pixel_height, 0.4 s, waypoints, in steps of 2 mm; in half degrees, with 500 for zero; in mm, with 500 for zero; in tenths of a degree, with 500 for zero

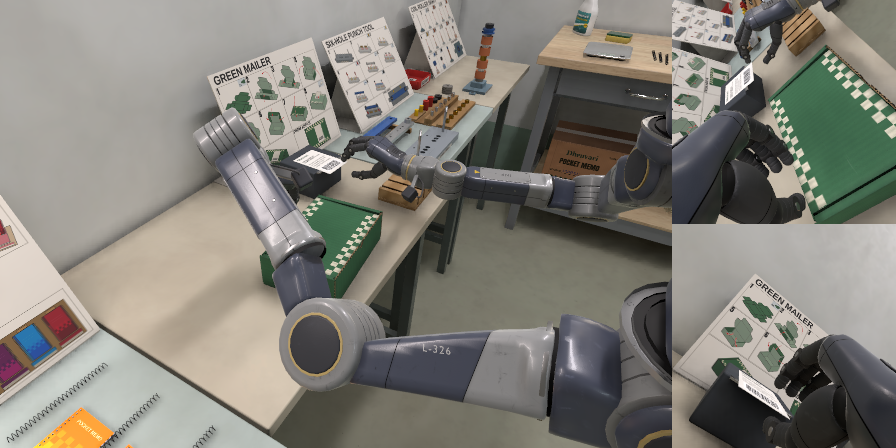R 39 511 945, -69 57 43, -49 -82 29, 29, tips 15 25 124, 21 70 125, 4 69 125, -12 70 122, -27 72 110. L -101 465 650, -10 99 5, -43 0 -90, 30, tips 15 -25 125, 21 -69 125, 4 -69 126, -12 -70 122, -27 -72 109. Base. Camera 1402, 0 59 81, 100 0 0

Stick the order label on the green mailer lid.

R335164440500501501501t500500500i500500500l500500500 L278220468500500500499t500500500i500500500m500501499r500500500l500499500
